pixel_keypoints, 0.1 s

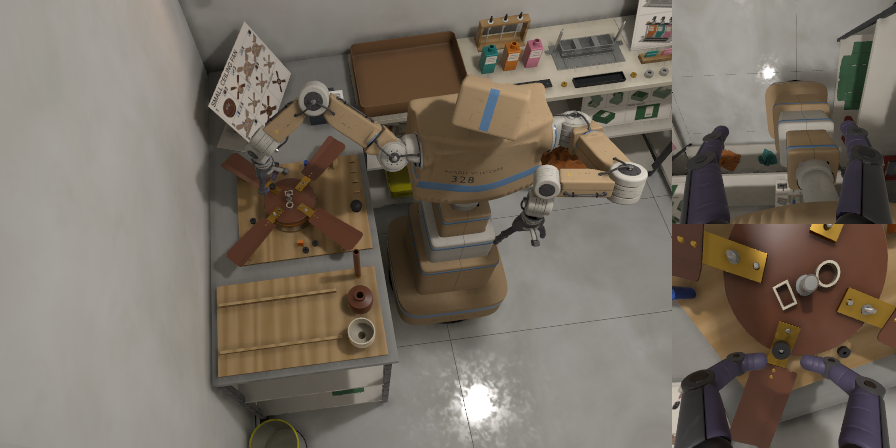R -231 -139 1942, 7 45 89, -36 84 -40, 34, tips 0 -25 130, 0 25 130. L 586 45 1736, 7 45 89, -99 13 1, 126, tips 0 75 146, 0 -74 147. Base. Camera 1754, -7 -45 -89

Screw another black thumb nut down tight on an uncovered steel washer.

R428414499434434499435450499t500500500i500501500 L691494500 B500500500
